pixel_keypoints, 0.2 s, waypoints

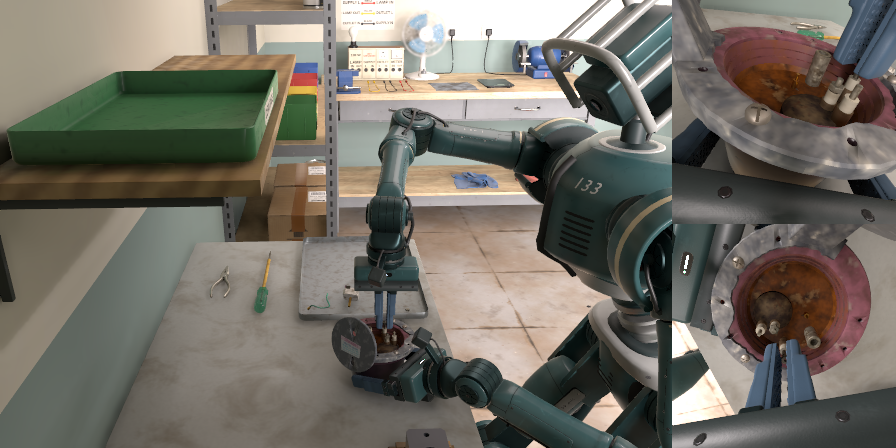R 88 176 1114, 1 92 39, -100 0 2, 7. L 75 261 1118, -73 3 68, 64 -32 70, 99. Base. Camera 703, -1 -92 -39

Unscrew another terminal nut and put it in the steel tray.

R549545496552634496542634496 L594724500557689497522732503 B500500500
